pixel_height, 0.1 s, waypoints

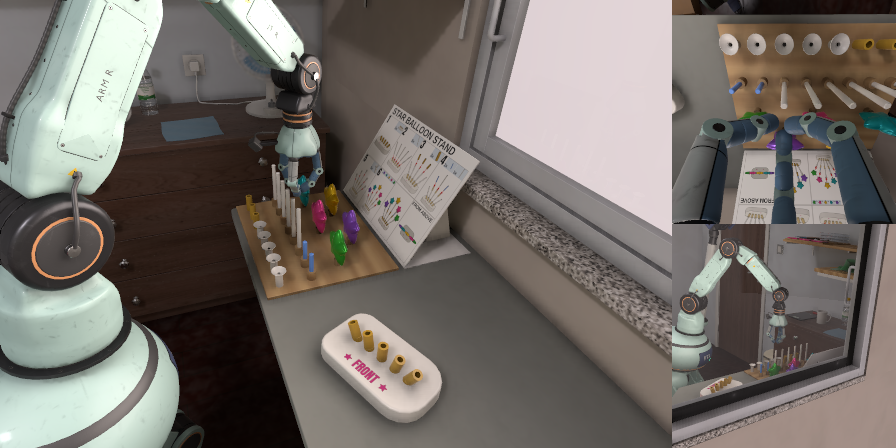R -69 459 827, 0 100 -1, 16 1 99, 6, tips 0 -15 143, 8 5 142, -8 5 142. Base. Camera 652, 2 56 83, 100 -3 0

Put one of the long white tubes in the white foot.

R298208138500500500519t500494504i510506505m490506505 B500500500
